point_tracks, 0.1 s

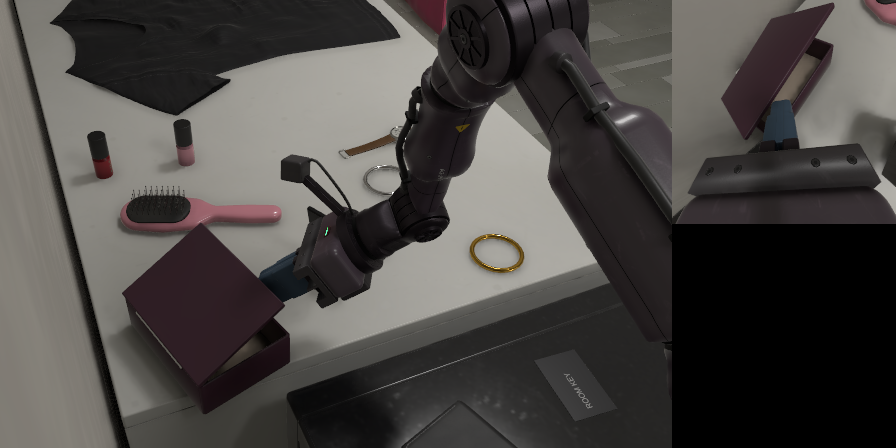R -64 66 802, -81 43 39, 13 -52 84, 0. Camera 668, 3 -75 -66
0: (367.4, 236.1, 0.755)
1: (275.0, 288.3, 0.794)
2: (278.6, 277.6, 0.811)

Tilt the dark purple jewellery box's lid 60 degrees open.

0: (356.9, 222.7, 0.729)
1: (261.8, 277.4, 0.768)
2: (265.8, 266.6, 0.785)
